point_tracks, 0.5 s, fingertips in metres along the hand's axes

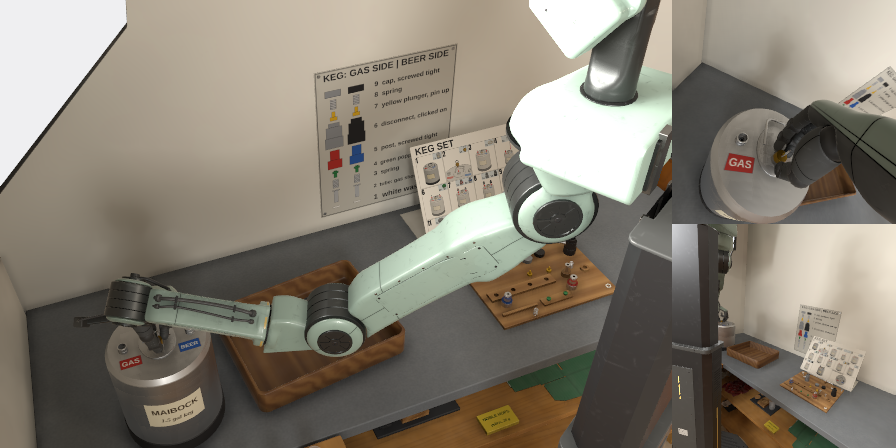R -356 226 1439, 3 77 64, -1 -64 77, 15, tips 14 37 148, 31 71 150, 8 71 150, -13 50 69. Base. Camera 2115, -3 -77 -64
0: (143.7, 294.6, 1.362)
1: (154.0, 343.9, 1.425)
2: (157.1, 330.5, 1.452)
3 thumb: (0.014, 0.037, 0.148)
4 index: (0.031, 0.071, 0.150)
5 middle: (0.008, 0.071, 0.150)
6 ring: (-0.013, 0.050, 0.069)
base: (0.000, 0.000, 0.000)

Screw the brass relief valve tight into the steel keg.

0: (143.6, 294.6, 1.362)
1: (153.4, 346.5, 1.420)
2: (157.6, 328.1, 1.457)
3 thumb: (0.018, 0.032, 0.149)
4 index: (0.030, 0.079, 0.150)
5 middle: (0.008, 0.080, 0.150)
6 ring: (-0.013, 0.048, 0.078)
